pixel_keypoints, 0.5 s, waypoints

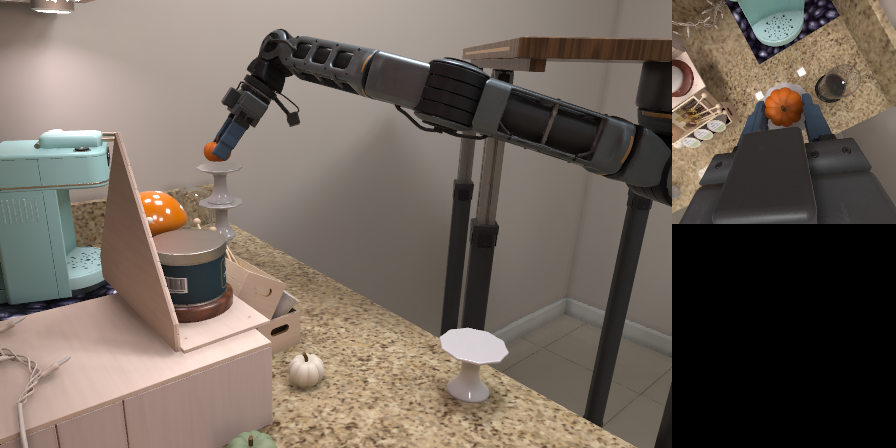R -228 -146 998, -56 83 6, -32 -29 90, 50. Camera 420, 2 -95 -31

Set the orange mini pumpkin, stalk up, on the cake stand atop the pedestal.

R417320503386400507383393500
